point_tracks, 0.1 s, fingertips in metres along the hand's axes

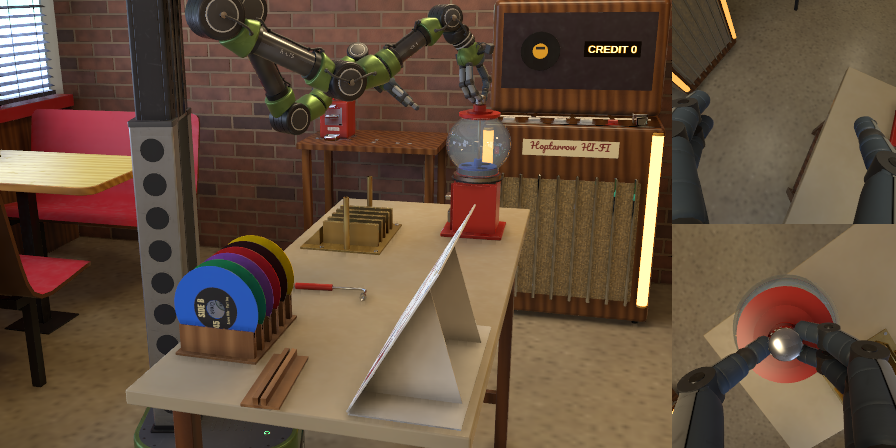R 399 -354 2226, 23 97 3, -73 19 -66, 18, tips 0 -18 144, 12 18 146, -12 17 145. L 249 -401 2671, 75 61 27, 11 28 -95, 126, tips 0 74 145, 12 -72 147, -12 -72 147. Base. Camera 690, -2 -96 -28
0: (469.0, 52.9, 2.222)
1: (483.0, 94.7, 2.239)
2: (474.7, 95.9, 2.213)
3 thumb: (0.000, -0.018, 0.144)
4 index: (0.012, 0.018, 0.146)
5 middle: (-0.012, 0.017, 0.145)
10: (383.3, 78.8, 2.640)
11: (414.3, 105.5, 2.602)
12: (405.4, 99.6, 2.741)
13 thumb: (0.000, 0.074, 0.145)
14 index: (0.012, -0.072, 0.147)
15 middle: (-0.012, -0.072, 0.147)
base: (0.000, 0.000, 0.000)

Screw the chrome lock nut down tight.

0: (470.9, 52.2, 2.229)
1: (482.5, 94.2, 2.231)
2: (475.7, 94.9, 2.221)
3 thumb: (0.000, 0.003, 0.134)
4 index: (0.012, 0.001, 0.140)
5 middle: (-0.012, 0.001, 0.140)
10: (383.1, 78.7, 2.639)
11: (414.1, 105.4, 2.601)
12: (405.3, 99.5, 2.741)
13 thumb: (0.000, 0.073, 0.145)
